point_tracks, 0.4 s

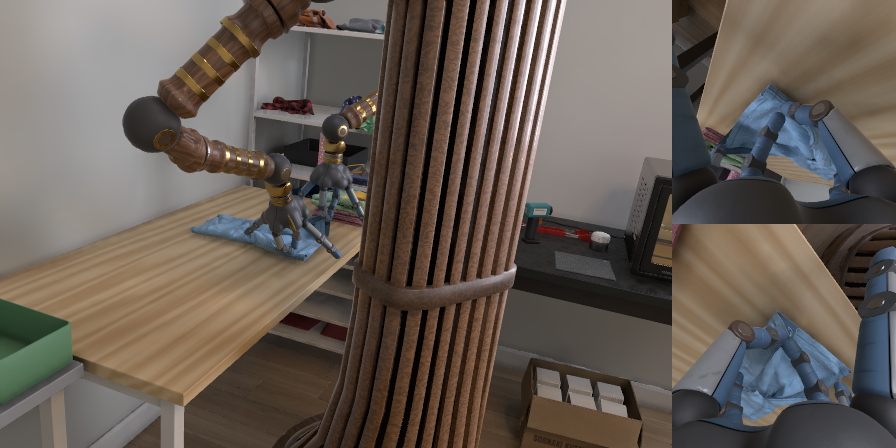R -25 -24 1854, -8 93 36, -37 30 -88, 0, tips 0 -10 175, 129 0 171, 0 9 173, -115 0 177. L -127 66 1685, 10 73 68, -41 65 -64, 1, tips 0 10 179, 146 0 158, 0 -11 179, -146 0 158. Base. Camera 1427, 9 -94 -32
0: (330.1, 179.3, 1.811)
1: (328.3, 214.6, 1.862)
2: (325.9, 216.4, 1.845)
3: (0.000, -0.010, 0.175)
4: (0.129, 0.000, 0.171)
5: (0.000, 0.009, 0.173)
6: (-0.115, 0.000, 0.177)
10: (284.5, 215.2, 1.604)
11: (289.4, 248.5, 1.679)
12: (292.7, 243.5, 1.692)
13: (0.000, 0.010, 0.179)
14: (0.146, 0.000, 0.158)
15: (0.000, -0.011, 0.179)
16: (-0.146, 0.000, 0.158)
base: (0.000, 0.000, 0.000)

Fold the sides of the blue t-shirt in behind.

0: (329.9, 179.5, 1.807)
1: (328.2, 214.8, 1.858)
2: (325.7, 216.7, 1.841)
3: (0.000, 0.005, 0.165)
5: (0.000, -0.011, 0.158)
6: (-0.116, 0.000, 0.177)
10: (284.5, 215.2, 1.604)
11: (289.4, 248.3, 1.679)
12: (292.6, 243.7, 1.692)
13: (0.000, -0.008, 0.169)
14: (0.139, 0.000, 0.164)
15: (0.000, 0.015, 0.163)
16: (-0.139, 0.000, 0.164)
